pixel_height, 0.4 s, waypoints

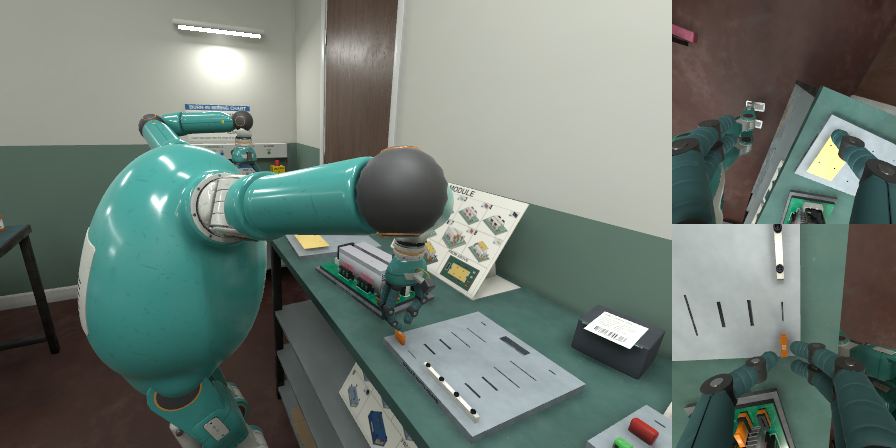R 150 408 612, 0 100 1, -92 0 -40, 14, tips 0 -16 146, 12 15 147, -12 15 146. L -327 262 1216, -1 100 -1, 73 1 68, 105, tips 0 62 145, 12 -61 147, -12 -61 147. Base. Camera 482, 1 31 95, 100 -2 0

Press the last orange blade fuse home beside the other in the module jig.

R400325056500500500504t500498500i500502500m500502500 L245186220500500500501t500500500i500500500m500500500 B500500500
